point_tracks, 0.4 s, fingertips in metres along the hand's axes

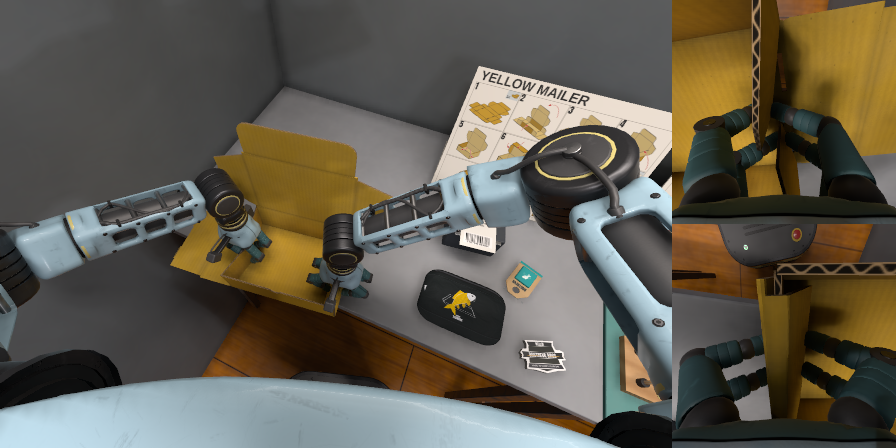R 10 139 680, 0 51 86, -96 -24 14, 20, tips 19 -12 107, 19 24 111, -19 24 111, -19 -12 107. L -204 62 720, 1 52 85, -91 -35 22, 0, tips 18 -8 121, 19 -21 127, -19 -7 122, -19 8 122. Base. Head 6 59. Camera 1468, 0 -51 -86
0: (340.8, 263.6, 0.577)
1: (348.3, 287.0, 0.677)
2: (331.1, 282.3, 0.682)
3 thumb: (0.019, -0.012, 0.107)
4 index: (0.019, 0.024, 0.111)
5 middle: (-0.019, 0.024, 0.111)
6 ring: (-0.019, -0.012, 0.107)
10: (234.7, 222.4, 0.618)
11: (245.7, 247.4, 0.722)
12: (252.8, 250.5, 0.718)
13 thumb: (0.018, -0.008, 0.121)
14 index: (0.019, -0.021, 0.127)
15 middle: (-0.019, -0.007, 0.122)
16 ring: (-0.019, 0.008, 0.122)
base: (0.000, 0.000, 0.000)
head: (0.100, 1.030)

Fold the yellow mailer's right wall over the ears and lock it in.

0: (342.3, 264.1, 0.577)
1: (345.3, 286.3, 0.679)
2: (336.7, 283.9, 0.681)
3 thumb: (0.019, 0.003, 0.100)
4 index: (0.019, 0.005, 0.099)
5 middle: (-0.019, 0.005, 0.099)
6 ring: (-0.019, 0.007, 0.096)
10: (235.0, 222.6, 0.619)
11: (245.7, 247.5, 0.723)
12: (252.8, 250.6, 0.719)
13 thumb: (0.018, -0.023, 0.108)
14 index: (0.020, 0.001, 0.120)
15 middle: (-0.019, 0.001, 0.117)
16 ring: (-0.019, -0.001, 0.117)
head: (0.103, 1.029)
